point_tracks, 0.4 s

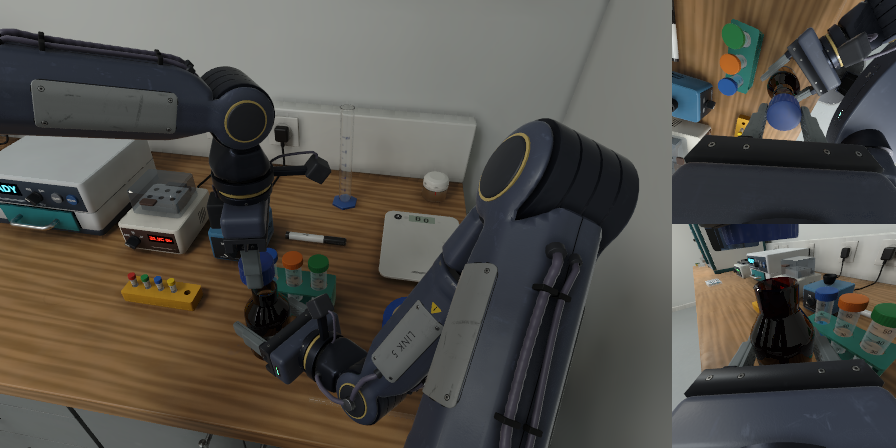R -117 143 644, -73 -26 64, 67 -45 58, 69. L -109 56 557, -2 78 62, 9 62 -78, 46. Camera 599, 1 -78 -62
0: (313.5, 348.0, 0.567)
1: (237.8, 330.9, 0.618)
2: (281.9, 297.8, 0.670)
10: (244.6, 190.8, 0.482)
11: (253.4, 281.5, 0.531)
12: (256.6, 247.8, 0.582)

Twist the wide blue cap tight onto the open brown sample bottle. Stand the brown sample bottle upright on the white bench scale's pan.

0: (313.1, 347.7, 0.566)
1: (240.0, 328.6, 0.619)
2: (279.2, 299.1, 0.665)
10: (249.5, 198.8, 0.489)
11: (259.3, 284.7, 0.542)
12: (260.4, 256.1, 0.586)
